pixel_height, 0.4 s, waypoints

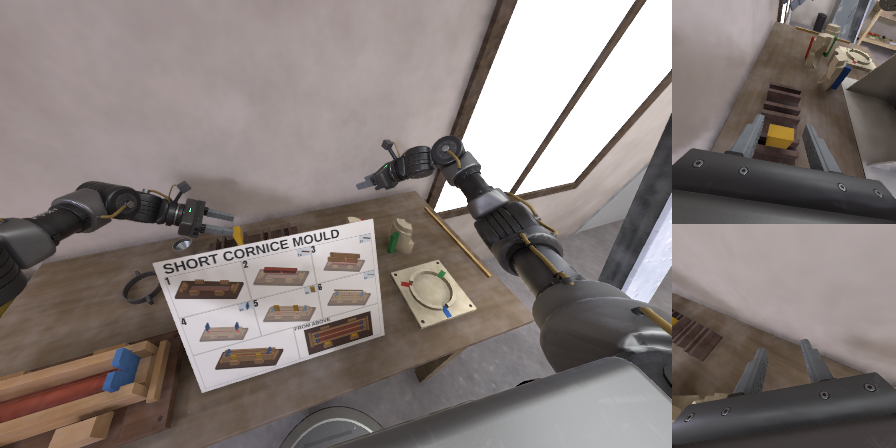R 100 442 668, -64 62 46, 58 -1 81, 46. L -327 477 491, 81 53 24, 29 0 -96, 54. Base. Camera 590, 0 69 72, 100 0 0

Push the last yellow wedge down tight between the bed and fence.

R363181148500500500500 L237231076500500500508 B500500500
